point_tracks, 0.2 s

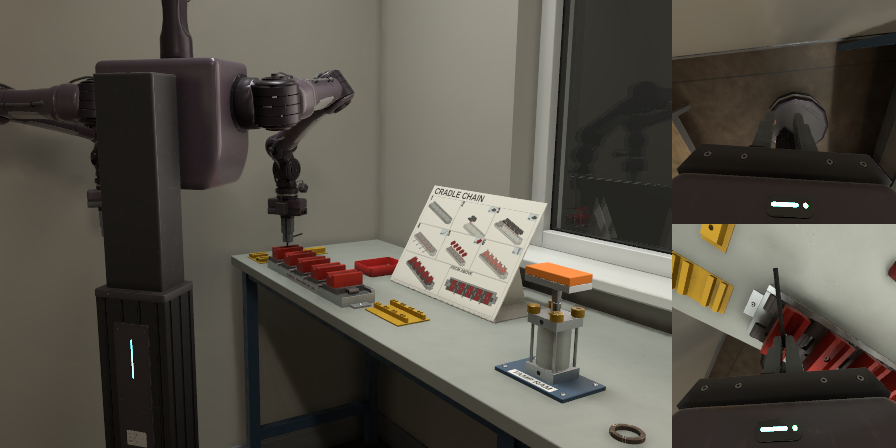R -145 42 1906, 0 98 18, 90 7 -42, 4. L -635 22 1783, 0 99 17, 95 -5 31, 26. Base. Camera 471, 0 -98 -17
0: (286.2, 197.6, 1.885)
1: (283.4, 236.7, 1.912)
2: (290.4, 237.4, 1.901)
10: (107.4, 188.3, 1.762)
11: (118.3, 230.3, 1.790)
12: (101.2, 231.1, 1.776)
base: (0.000, 0.000, 0.000)

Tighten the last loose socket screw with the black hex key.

0: (285.7, 197.4, 1.886)
1: (283.0, 236.9, 1.907)
2: (289.8, 236.9, 1.908)
10: (107.3, 188.3, 1.763)
11: (118.3, 230.3, 1.790)
12: (101.1, 231.1, 1.776)
